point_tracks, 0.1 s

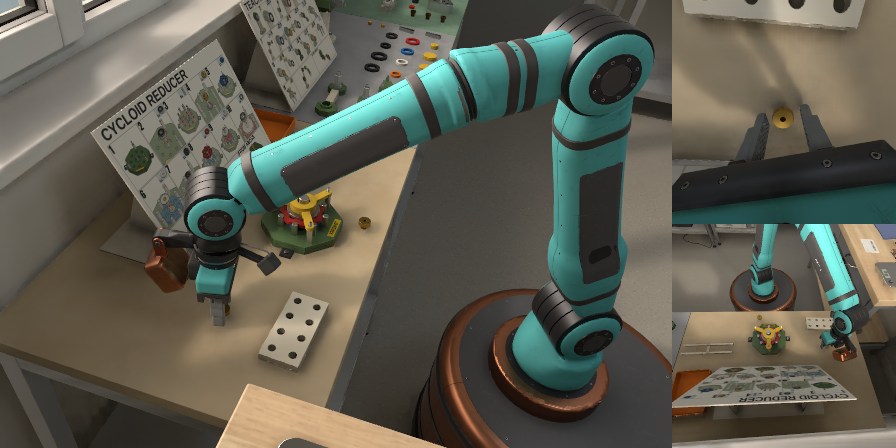R -192 141 913, -9 76 65, -3 65 -76, 40. Camera 1465, 10 -76 -64
0: (217.4, 255.6, 0.835)
1: (224.1, 293.7, 0.936)
2: (217.2, 321.0, 0.890)

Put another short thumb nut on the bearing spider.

0: (218.2, 255.8, 0.836)
1: (222.0, 302.5, 0.921)
2: (219.7, 311.6, 0.906)
